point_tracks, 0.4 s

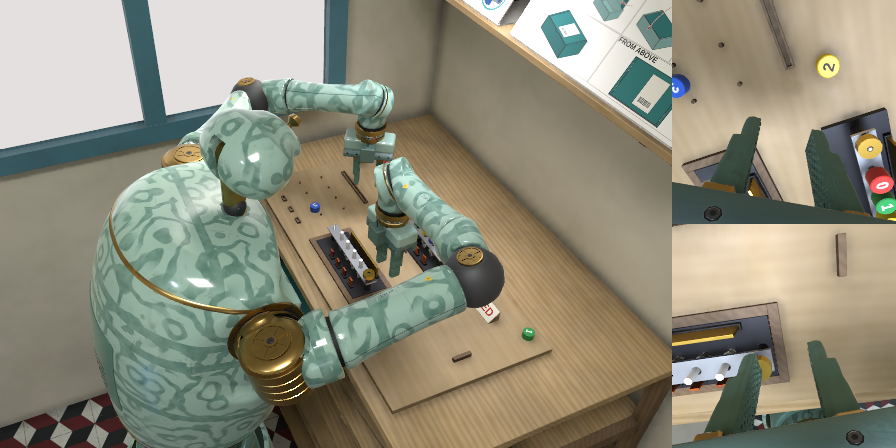R 105 80 1392, -3 76 65, 49 58 -66, 38. L 72 -104 1599, -3 76 65, 99 12 -11, 37. Base. Camera 1080, 2 -76 -65
0: (391.6, 217.3, 1.314)
1: (379.4, 254.0, 1.411)
2: (394.7, 271.5, 1.373)
10: (369.2, 134.8, 1.521)
11: (378.3, 179.8, 1.596)
12: (353.9, 176.9, 1.602)
base: (0.000, 0.000, 0.000)

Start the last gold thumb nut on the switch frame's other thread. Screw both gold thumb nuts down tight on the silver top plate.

0: (373.8, 213.4, 1.324)
1: (357.6, 253.6, 1.413)
2: (382.9, 263.5, 1.392)
10: (367.8, 115.5, 1.605)
11: (376.6, 157.4, 1.685)
12: (353.4, 157.9, 1.681)
